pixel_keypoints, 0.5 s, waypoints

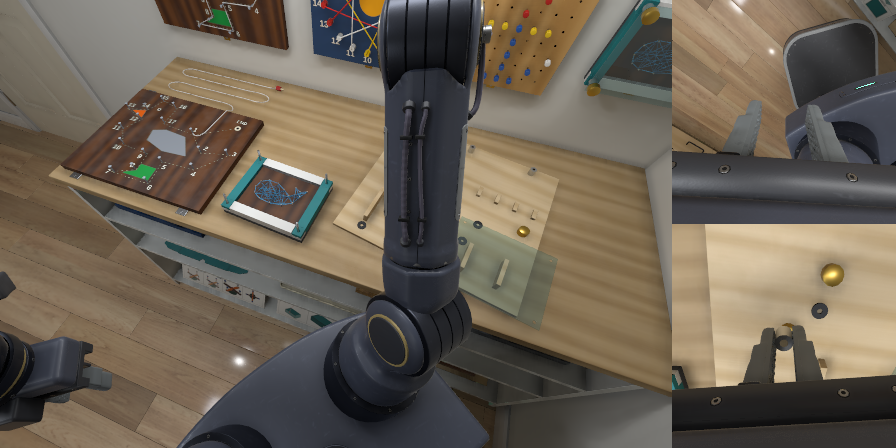R 188 -169 795, 0 53 85, 95 27 -17, 15. L -327 210 420, 0 53 85, 96 -24 15, 40. Base. Head -36 58. Camera 689, 0 -53 -85

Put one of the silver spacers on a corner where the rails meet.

R491354481486410483497414484 L166722500 B500500500 E500500
